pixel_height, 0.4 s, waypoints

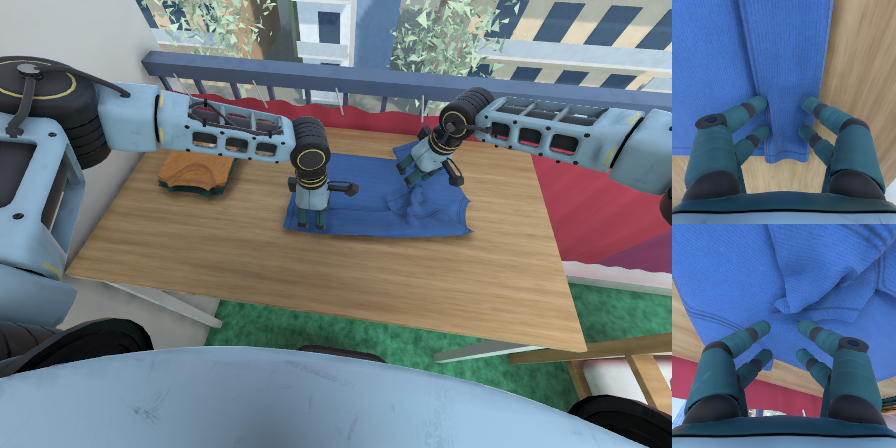R 194 517 438, -12 97 23, -88 0 -47, 27, tips 18 -22 131, 19 22 131, -19 21 131, -19 -22 131. L -47 540 333, 0 100 0, -14 0 -99, 35, tips 19 25 131, 19 -26 131, -19 -25 131, -19 26 131. Base. Head 8 60. Camera 561, 0 87 50, 100 0 0

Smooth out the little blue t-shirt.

R412179025500500500501t500500500i500500501m500500500r500500500 L315214021t500500500i500500500m500500500r500500500 B500500500
